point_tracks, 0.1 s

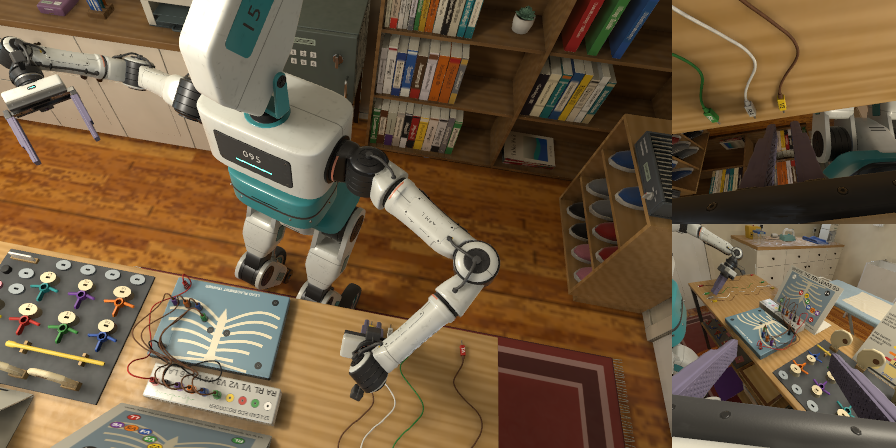R -647 -185 1038, 49 87 -2, -83 46 -31, 128. L 94 263 1112, 11 -12 99, -98 -19 9, 20. Base. Camera 1145, 2 -53 -84
0: (40.9, 102.5, 1.040)
1: (95.9, 133.6, 1.061)
2: (32.6, 158.8, 1.015)
10: (369.9, 344.0, 0.994)
11: (363.8, 324.1, 1.114)
12: (379.1, 327.3, 1.110)
base: (0.000, 0.000, 0.000)

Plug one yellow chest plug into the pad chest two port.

0: (40.9, 102.6, 1.040)
1: (95.9, 133.7, 1.061)
2: (32.6, 158.9, 1.015)
10: (368.9, 349.2, 1.014)
11: (363.1, 327.0, 1.133)
12: (378.1, 329.9, 1.130)
